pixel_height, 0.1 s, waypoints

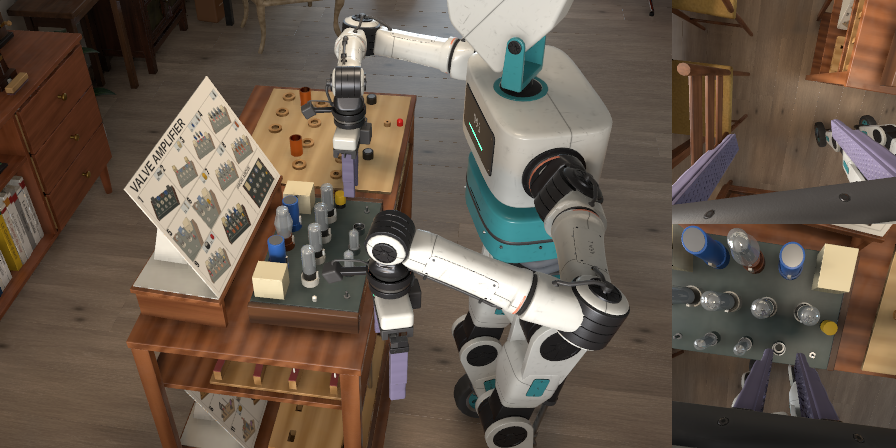R -11 1051 1357, -1 100 -1, 18 1 98, 30. L 46 984 817, 0 100 0, -13 0 99, 128. Base. Camera 1233, -3 65 76, 100 4 0

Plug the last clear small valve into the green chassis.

R350167172501500500503 L388357247500500500500 B500500499
